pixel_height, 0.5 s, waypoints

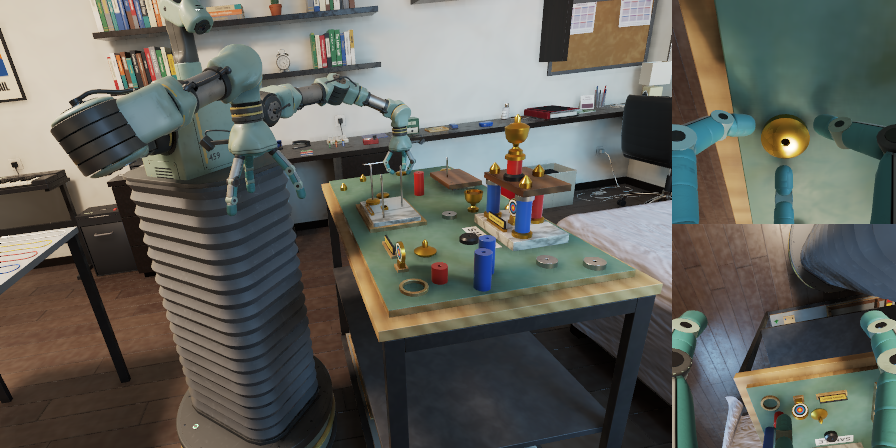R -176 230 774, 0 100 0, 54 0 84, 142, tips 0 -82 147, 71 41 147, -71 41 147. L 230 431 1612, 0 100 0, 61 0 -80, 58, tips 0 37 141, 32 -18 141, -32 -19 141. Base. Camera 463, -4 37 93, 99 10 0

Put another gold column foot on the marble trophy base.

R260195234500500500500 L400172023500500500480t500493497i490506495m510506496 B500500500
